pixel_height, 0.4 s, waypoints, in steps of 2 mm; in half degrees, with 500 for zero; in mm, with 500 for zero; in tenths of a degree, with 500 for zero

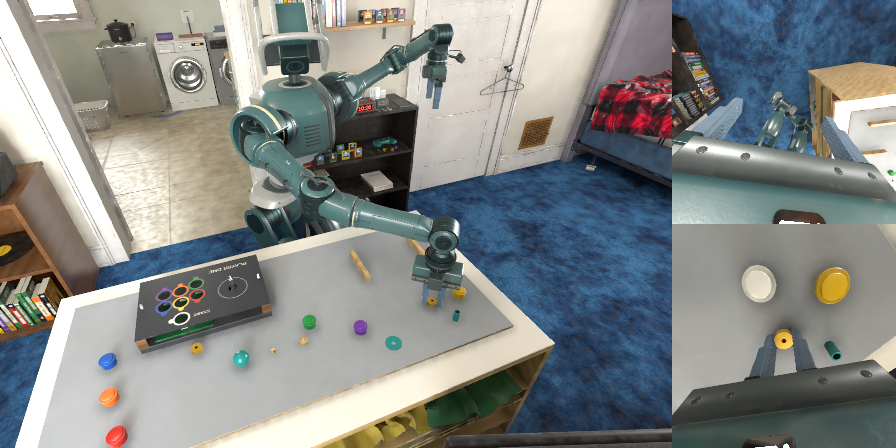R 225 688 621, 1 100 0, 94 -1 -34, 23. L 335 401 1304, 0 100 0, -2 0 -100, 110. Base. Camera 1573, -1 58 81, 100 2 0

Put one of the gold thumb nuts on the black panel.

R434286466500500500477 L431099586 B500500500
